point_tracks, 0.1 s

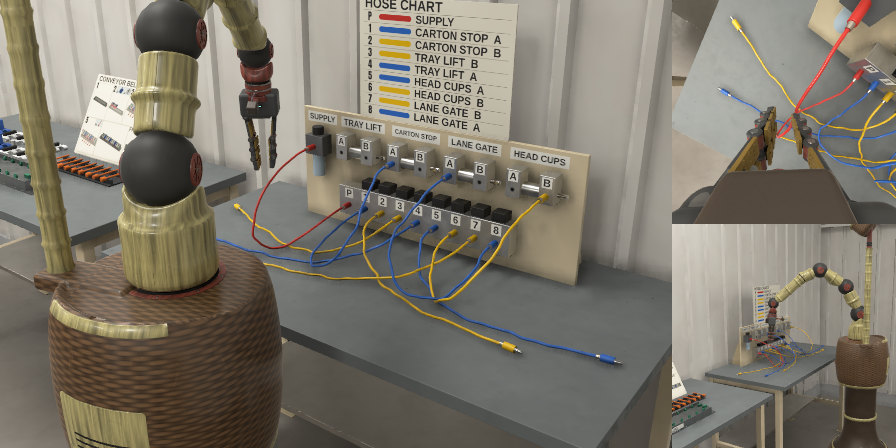R -180 -162 1913, 3 88 47, 100 0 -7, 24. Base. Camera 805, -2 -92 -38
0: (259.7, 113.3, 1.856)
1: (254.8, 158.7, 1.914)
2: (272.3, 158.6, 1.911)
base: (0.000, 0.000, 0.000)

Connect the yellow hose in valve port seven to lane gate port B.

0: (252.1, 123.6, 1.844)
1: (246.2, 169.5, 1.897)
2: (264.0, 168.5, 1.902)
